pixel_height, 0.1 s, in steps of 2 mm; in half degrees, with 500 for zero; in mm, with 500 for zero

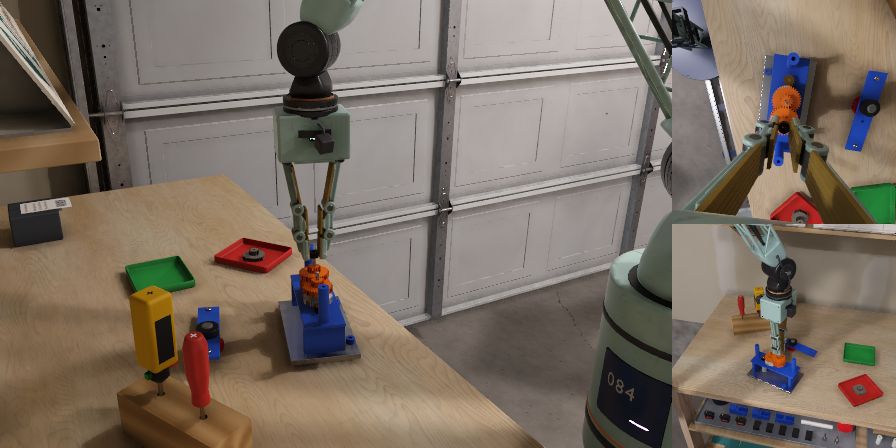R -42 456 1044, 0 100 0, -98 0 -18, 17. Camera 1482, 0 37 93, 100 0 0

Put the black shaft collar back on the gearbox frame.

R312245511500500500484
